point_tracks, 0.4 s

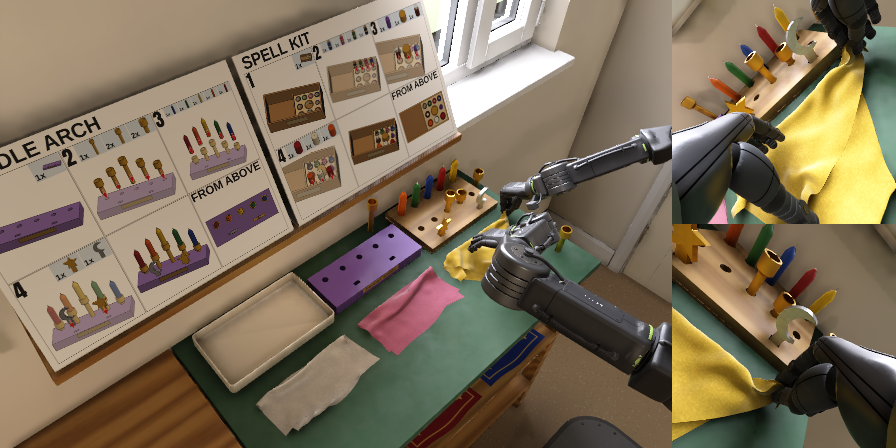R 466 -33 1507, 0 70 72, -65 -55 53, 0, tips 12 38 104, 18 43 106, 3 41 107, -11 38 102, -24 40 92. L 397 81 1399, 1 70 71, 65 54 -53, 81, tips 12 8 104, 18 -86 105, 3 -86 105, -11 -87 102, -23 -86 87. Base. Camera 1091, 0 -70 -72
0: (516.2, 177.9, 1.421)
1: (508.7, 213.0, 1.502)
2: (502.7, 209.1, 1.513)
3: (0.012, 0.038, 0.104)
4: (0.018, 0.043, 0.106)
5: (0.003, 0.041, 0.107)
6: (-0.011, 0.038, 0.102)
7: (-0.024, 0.040, 0.092)
10: (501.6, 221.9, 1.313)
11: (507.8, 266.7, 1.372)
12: (476.0, 244.0, 1.426)
13: (0.012, 0.008, 0.104)
14: (0.018, -0.086, 0.105)
15: (0.003, -0.086, 0.105)
16: (-0.011, -0.087, 0.102)
17: (-0.023, -0.086, 0.087)
base: (0.000, 0.000, 0.000)

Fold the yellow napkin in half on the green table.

0: (516.2, 178.0, 1.421)
1: (508.7, 213.1, 1.502)
2: (502.7, 209.2, 1.512)
3: (0.019, 0.075, 0.077)
4: (0.014, 0.018, 0.092)
5: (0.006, 0.025, 0.097)
7: (-0.023, 0.040, 0.092)
10: (500.3, 226.5, 1.324)
11: (506.2, 270.4, 1.383)
12: (475.3, 248.2, 1.436)
13: (0.012, 0.006, 0.105)
14: (0.018, -0.084, 0.106)
15: (0.003, -0.084, 0.105)
16: (-0.011, -0.085, 0.102)
17: (-0.023, -0.084, 0.088)
